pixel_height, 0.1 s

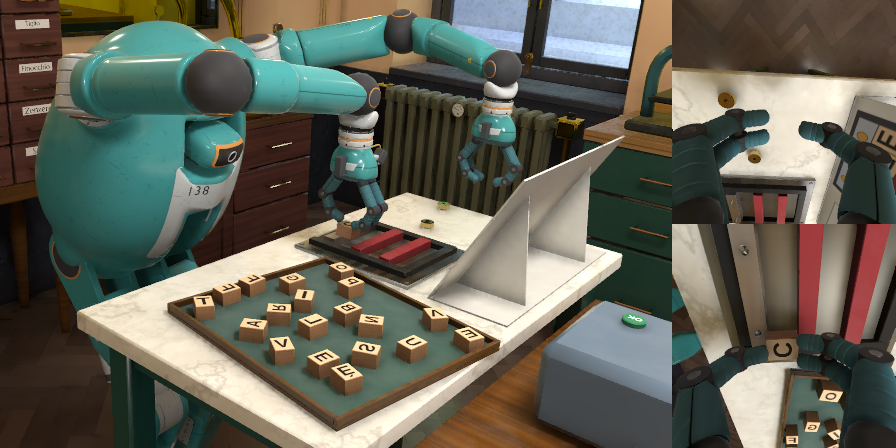R 53 469 1279, 0 100 0, 78 0 -63, 27, tips 0 -24 130, 12 20 131, -12 20 131. L 336 443 1499, 0 100 1, 78 1 -63, 28, tips 0 23 130, 12 -22 131, -12 -22 131. Base. Camera 523, 2 34 94, 100 -6 0

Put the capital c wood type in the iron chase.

R349227048500500500485t500510495i500492497m500493497 L486183080500500500499t500501500i500500500m500500500 B500500500
